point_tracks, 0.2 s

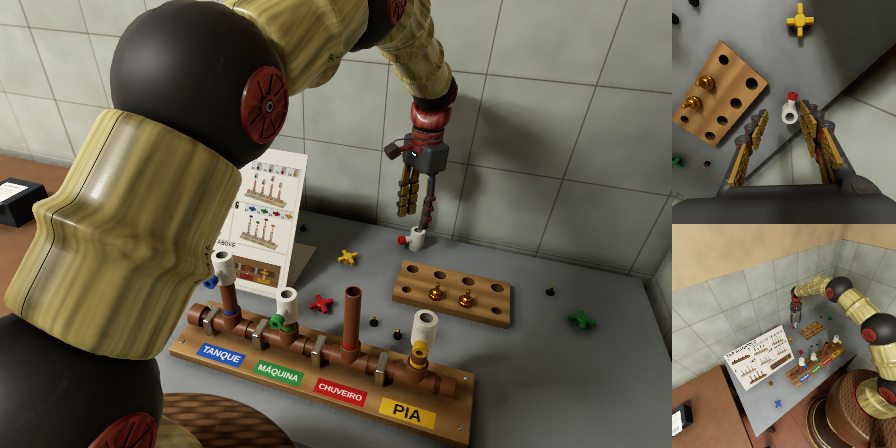R 179 -22 969, -3 83 55, -44 -51 74, 52. Base. Camera 638, 2 -82 -57
0: (421.9, 164.5, 0.903)
1: (424.2, 221.1, 0.942)
2: (405.5, 205.4, 0.996)
base: (0.000, 0.000, 0.000)

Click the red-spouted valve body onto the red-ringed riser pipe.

0: (426.7, 166.7, 0.925)
1: (428.7, 221.7, 0.965)
2: (410.7, 205.9, 1.019)
